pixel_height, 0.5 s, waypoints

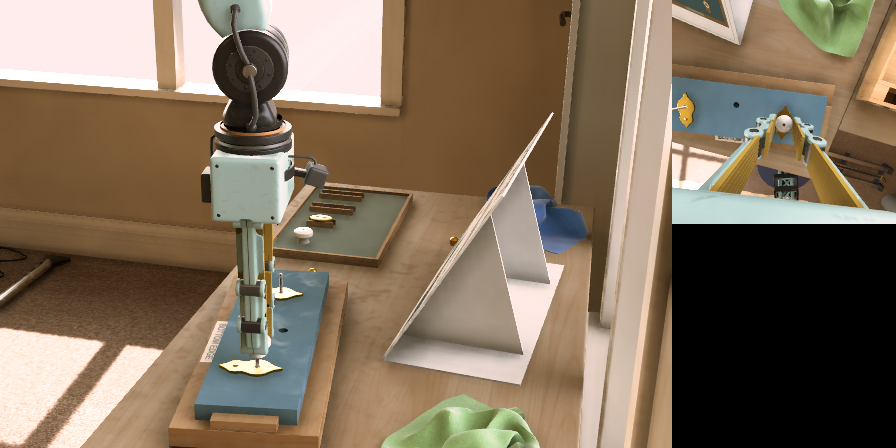R -93 595 1155, 0 100 1, -10 1 -100, 32. Base. Camera 705, 0 37 93, 100 -1 0

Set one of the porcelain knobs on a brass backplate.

R256340091500500500468 B500500500
